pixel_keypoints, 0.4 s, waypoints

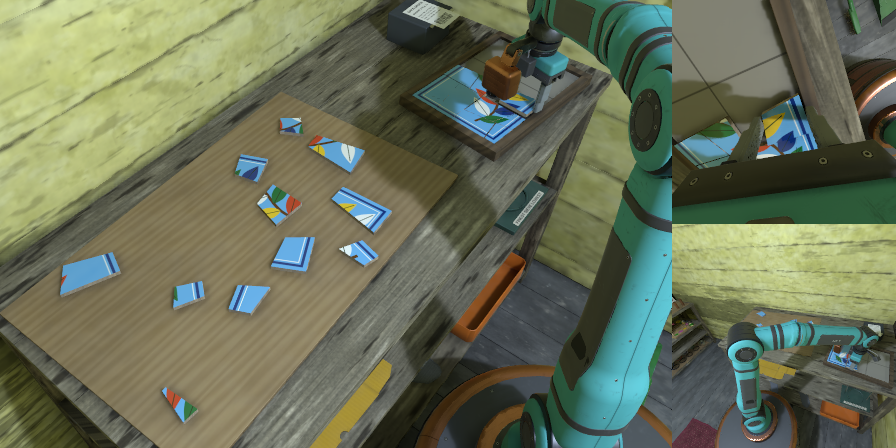R 403 -269 1302, -1 65 76, 59 62 -52, 60. Camera 856, 0 -65 -76

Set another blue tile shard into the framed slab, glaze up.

R702242501675301500700328502
